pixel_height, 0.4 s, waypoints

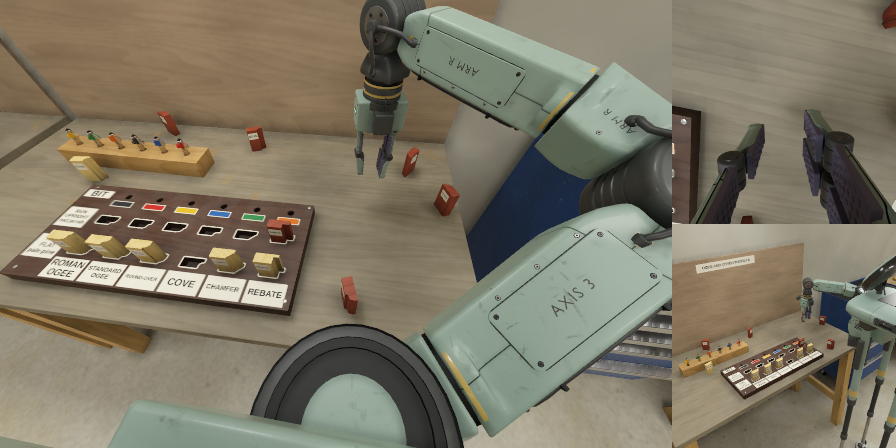R 75 343 433, -1 100 -1, 100 2 7, 33. Base. Head 9 52. Camera 470, 0 78 62, 100 0 0

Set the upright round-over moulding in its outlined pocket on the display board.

R402143122501573498500 B500500500
